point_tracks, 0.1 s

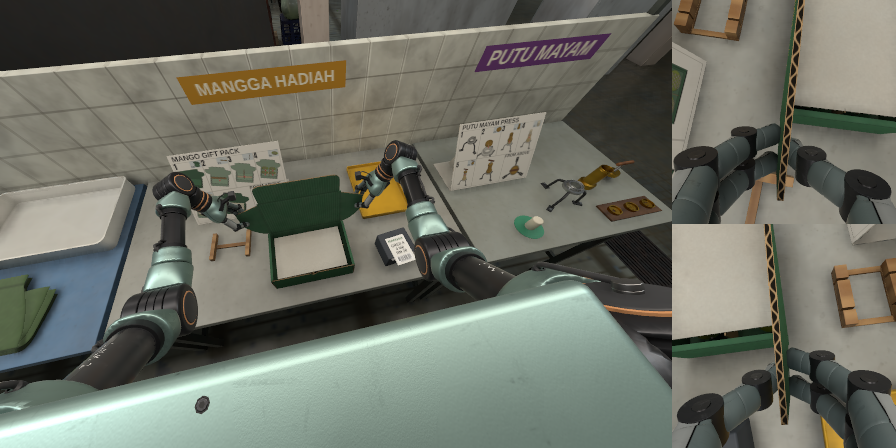R 78 -76 815, -46 53 71, -13 -83 54, 0, tips 0 -6 145, 12 8 146, -12 9 147. L -313 -5 772, 45 36 82, 29 81 -52, 0, tips 0 6 145, 12 -9 146, -12 -10 146. Base. Head -12 58. Camera 853, 0 -52 -85
0: (375.9, 180.3, 0.730)
1: (356.9, 204.4, 0.810)
2: (355.9, 200.1, 0.821)
3: (0.000, -0.006, 0.145)
4: (0.012, 0.008, 0.146)
5: (-0.012, 0.009, 0.147)
10: (213.0, 206.9, 0.674)
11: (244.4, 223.9, 0.766)
12: (244.0, 219.2, 0.777)
13: (0.000, 0.006, 0.145)
14: (0.012, -0.009, 0.146)
15: (-0.012, -0.010, 0.146)
base: (0.000, 0.000, 0.000)
head: (-0.210, 1.013)

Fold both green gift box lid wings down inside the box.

0: (377.6, 186.5, 0.717)
1: (356.8, 208.4, 0.800)
2: (356.9, 204.0, 0.811)
3: (0.000, 0.020, 0.129)
4: (0.012, -0.012, 0.136)
5: (-0.012, -0.013, 0.136)
10: (213.5, 213.8, 0.661)
11: (245.9, 227.9, 0.758)
12: (244.4, 223.6, 0.768)
13: (0.000, -0.019, 0.129)
14: (0.012, 0.010, 0.136)
15: (-0.012, 0.010, 0.136)
